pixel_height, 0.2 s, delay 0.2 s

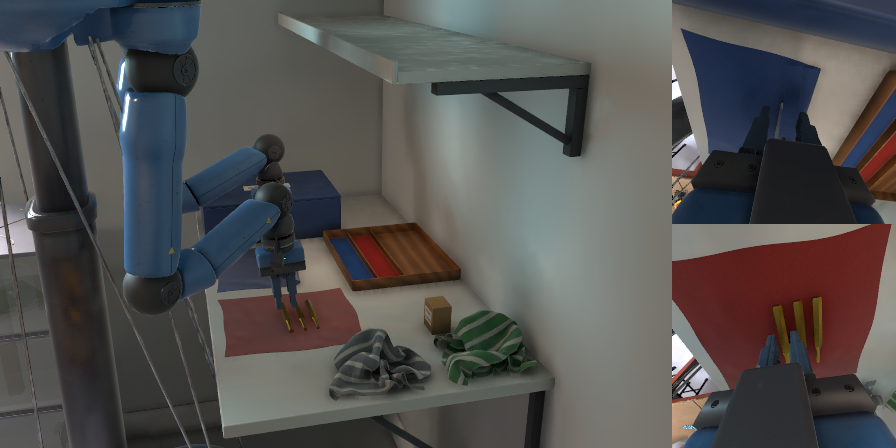R -114 668 1327, 7 100 1, 97 -7 22, 19. L -167 647 1653, 0 100 0, 97 0 22, 39. Base. Camera 709, 0 35 94, 100 1 0

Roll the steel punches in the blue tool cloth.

R289299041499500503526 L272234062 B500500500
